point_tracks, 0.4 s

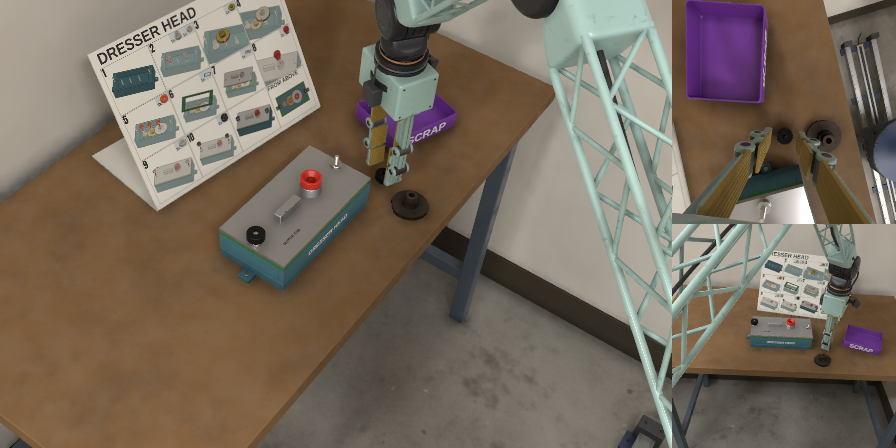R 91 -114 1729, -7 66 74, 52 66 -54, 48. Camera 1249, 7 -67 -74
0: (391.3, 113.3, 1.640)
1: (374.0, 150.5, 1.747)
2: (393.8, 173.4, 1.711)

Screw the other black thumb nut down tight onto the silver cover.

0: (391.0, 119.3, 1.649)
1: (373.7, 155.8, 1.757)
2: (393.5, 178.8, 1.721)
